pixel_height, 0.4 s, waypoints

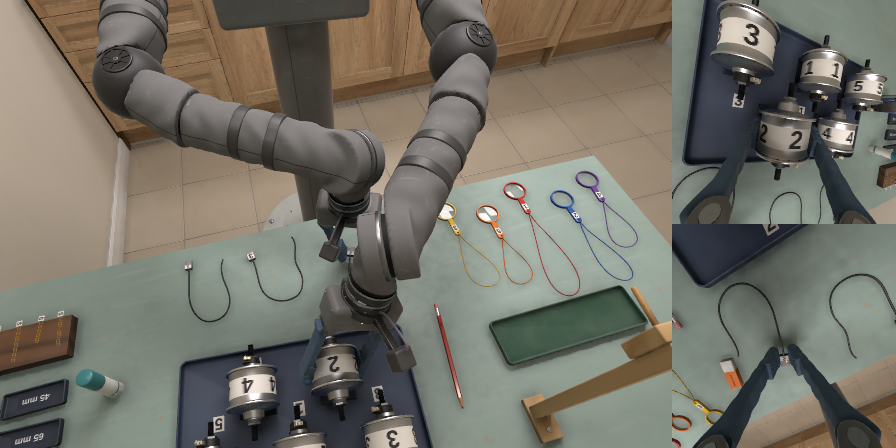R 0 644 362, 0 100 -1, -99 0 15, 13. L -31 619 148, -30 89 -34, -91 -37 -16, 67. Camera 685, -4 83 55, 100 4 0

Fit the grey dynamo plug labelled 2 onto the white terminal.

R333214187469487498488 L323318160522491523490
